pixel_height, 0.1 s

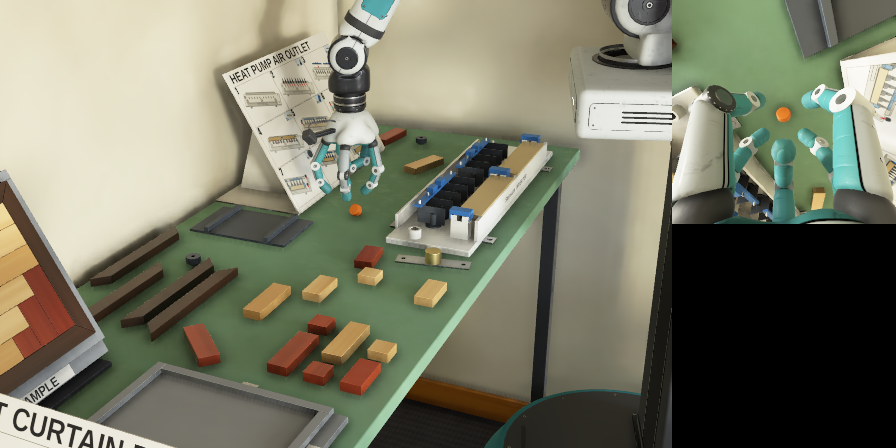R 14 623 1628, 0 100 0, 24 0 97, 47, tips 0 -47 146, 44 -15 146, 16 21 146, 12 -17 93, -25 -8 146. Base. Camera 688, -1 40 92, 100 3 0

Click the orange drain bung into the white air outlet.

R351185063t500500500i500500500m500500500r500499501l500500500 B500500500
